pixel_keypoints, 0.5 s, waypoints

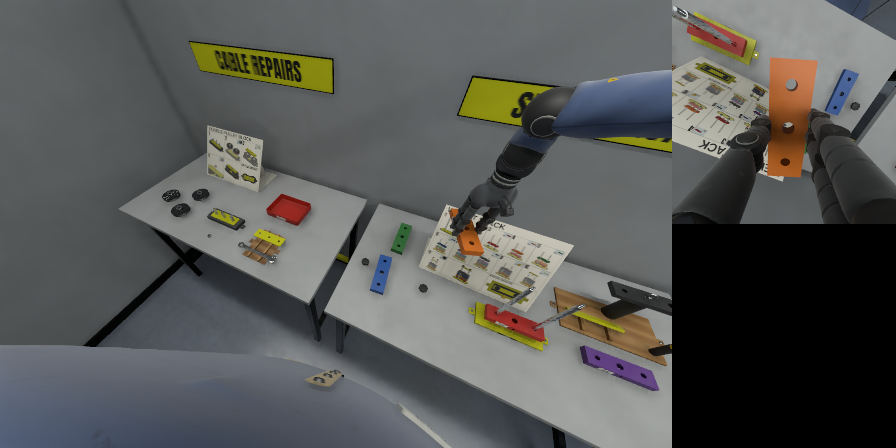R 429 6 711, 1 65 76, -99 -8 8, 48, tips 0 -30 190, 15 41 192, -15 41 192. Base. Camera 891, -1 -66 -75

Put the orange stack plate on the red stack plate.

R705481439682518462671527431t500599441i500434482m500432481 B500501500
